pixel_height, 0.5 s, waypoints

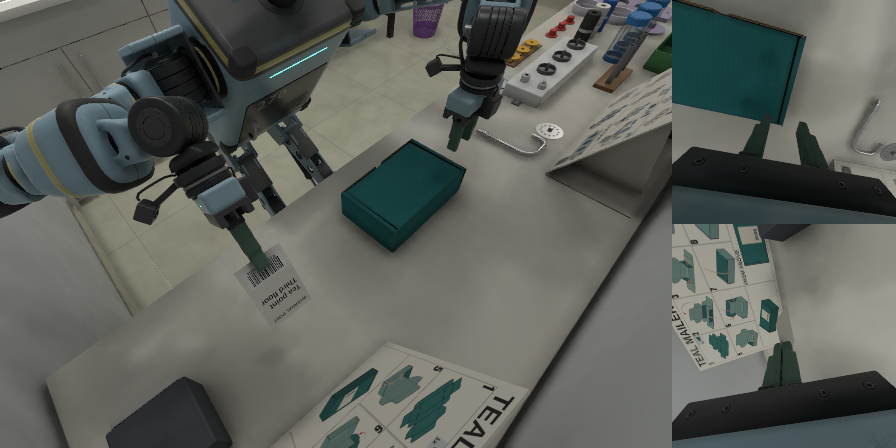R -130 400 228, 42 75 -51, -50 66 56, 0. L 234 453 535, 0 100 1, 72 -1 70, 36. Base. Camera 595, -4 81 58, 100 5 0

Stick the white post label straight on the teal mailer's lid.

R350185198506497504499 L459138142 B500500500
